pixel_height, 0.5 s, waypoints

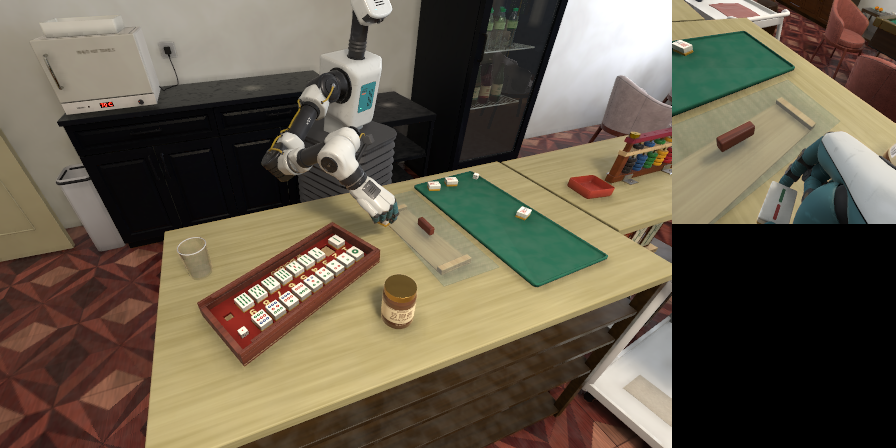R 116 527 741, 19 92 33, 76 8 -64, 21, tips 14 21 124, 14 70 125, 7 45 63, -10 43 56, -22 42 51. Base. Camera 611, -2 60 80, 100 3 0

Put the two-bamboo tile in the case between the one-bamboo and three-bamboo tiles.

R384215085500500500485t501515497i502485497m500500500r500499500l500500500 B493489446
